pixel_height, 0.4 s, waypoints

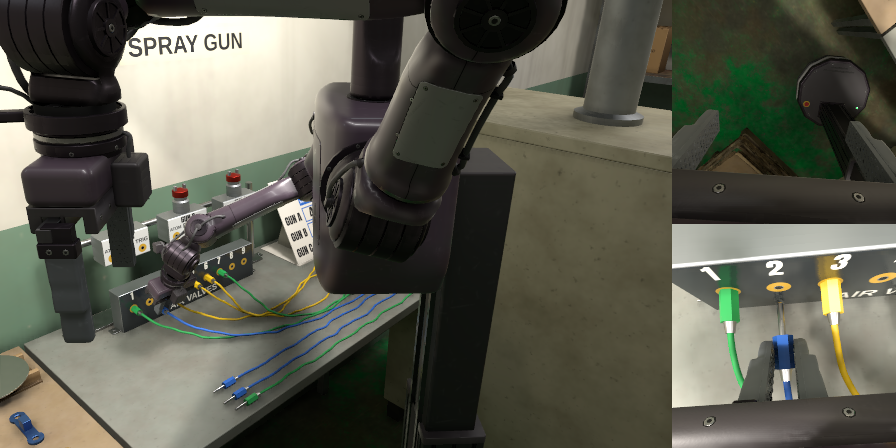R -419 776 1229, -38 87 33, 65 0 76, 16. L -189 241 413, 0 100 0, -7 0 100, 110. Base. Camera 846, 1 40 92, 100 -3 0

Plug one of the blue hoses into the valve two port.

R160305070500500500484 L102285605500500500500 B500500500
